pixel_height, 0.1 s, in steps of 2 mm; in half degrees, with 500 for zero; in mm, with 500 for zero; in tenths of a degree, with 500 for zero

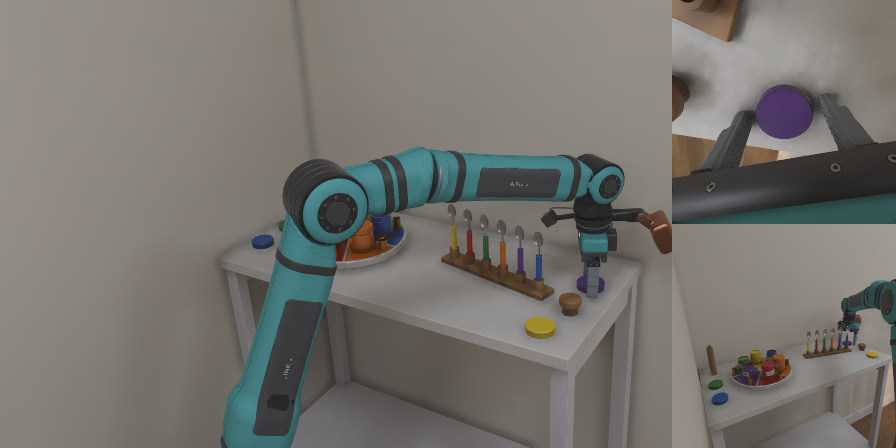R 431 816 1363, 0 100 0, 21 0 98, 73. Base. Camera 1690, -5 42 91, 99 11 0

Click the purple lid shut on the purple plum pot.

R590280437500500500469
